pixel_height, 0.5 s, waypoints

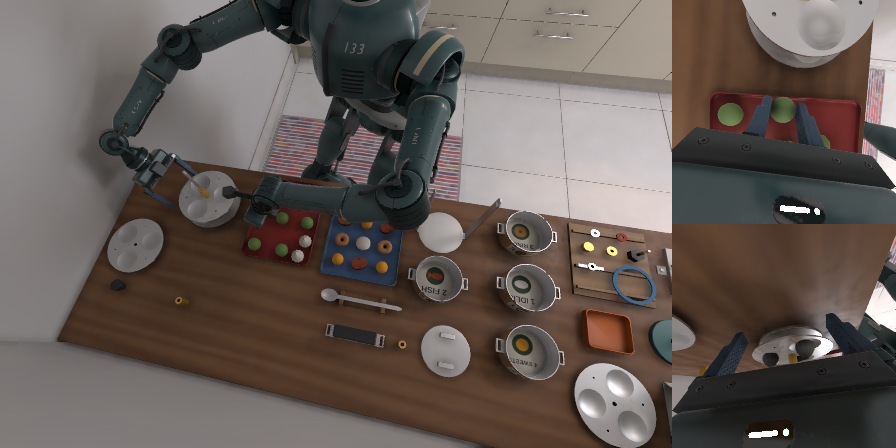R -518 797 449, 46 86 -20, 38 1 92, 110. L -279 776 352, -47 87 17, 34 1 94, 34. Base. Camera 833, -5 93 37, 100 6 0

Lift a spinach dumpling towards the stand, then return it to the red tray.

R182188036 L260214030500500500515 B500500500
